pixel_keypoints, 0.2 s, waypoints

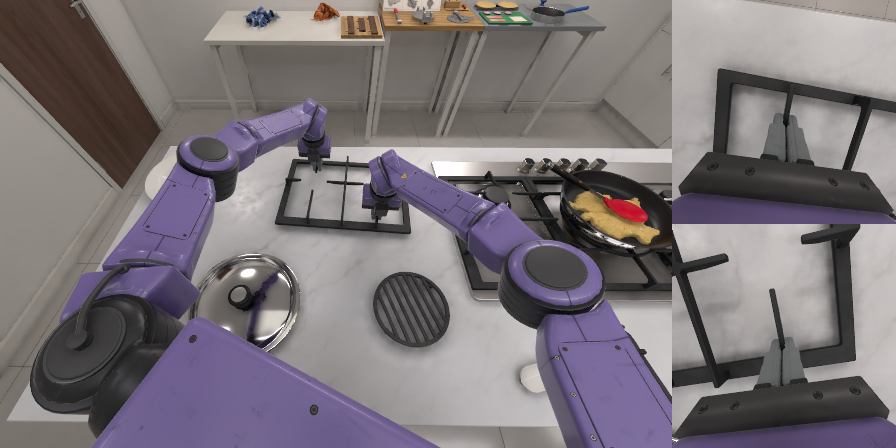R 118 -29 751, 2 40 92, 100 7 -5, 6. L -62 -195 873, 2 40 92, 100 7 -5, 6. Base. Head 25 54. Camera 1545, 0 -58 -81

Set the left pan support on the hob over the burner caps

R549434429540470440546470441 L476357444482397452478398451 B500500500
